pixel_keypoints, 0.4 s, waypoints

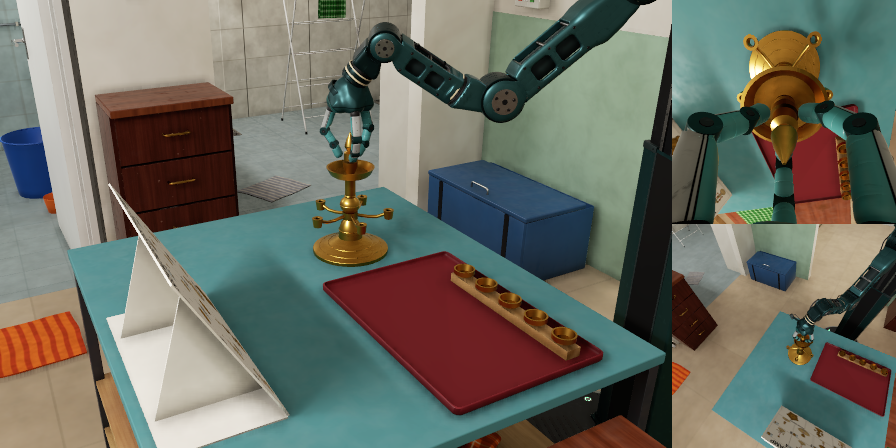R 30 -154 1459, 1 92 40, 96 11 -27, 33, tips 0 -25 152, 22 13 152, -21 12 152. Base. Camera 677, -1 -92 -40

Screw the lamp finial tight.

R513309500507390502520394498t500511497i488493496m511494496 B500500500
